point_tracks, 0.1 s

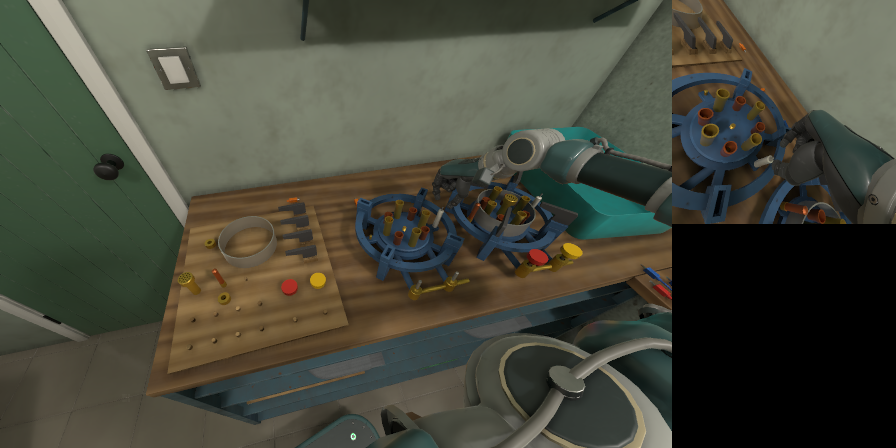R 277 -62 646, 1 65 76, -59 -61 53, 11, tips 15 28 124, 15 66 126, 7 43 70, -10 40 63, -22 40 57. Base. Head -28 48. Camera 584, 0 -67 -74
0: (460.8, 159.2, 0.555)
1: (448.4, 202.2, 0.637)
2: (438.4, 195.3, 0.654)
3: (0.015, 0.028, 0.124)
4: (0.015, 0.066, 0.126)
5: (0.007, 0.043, 0.070)
6: (-0.010, 0.040, 0.063)
7: (-0.022, 0.040, 0.057)
base: (0.000, 0.000, 0.000)
head: (-0.488, 0.838)

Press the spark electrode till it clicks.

0: (455.2, 156.7, 0.565)
1: (444.0, 199.9, 0.646)
2: (434.0, 193.2, 0.664)
4: (0.015, 0.066, 0.125)
5: (0.006, 0.043, 0.071)
6: (-0.010, 0.040, 0.065)
7: (-0.021, 0.039, 0.059)
